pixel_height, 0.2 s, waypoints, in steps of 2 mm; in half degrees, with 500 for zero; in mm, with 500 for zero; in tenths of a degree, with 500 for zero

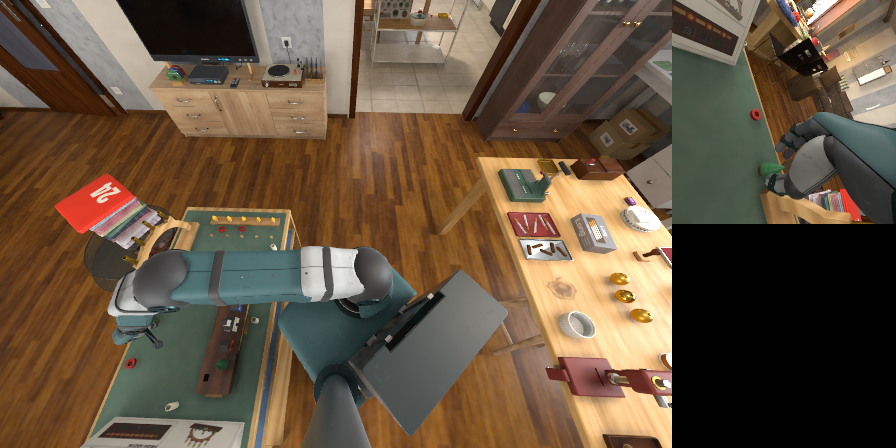R -637 829 67, -11 96 24, -90 0 -43, 33, tips 15 23 124, 24 70 125, 6 71 125. Base. Camera 1711, 0 87 50, 100 0 0

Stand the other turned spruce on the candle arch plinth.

R140323439501499501499t500501500i500500500m500500500 B500500500
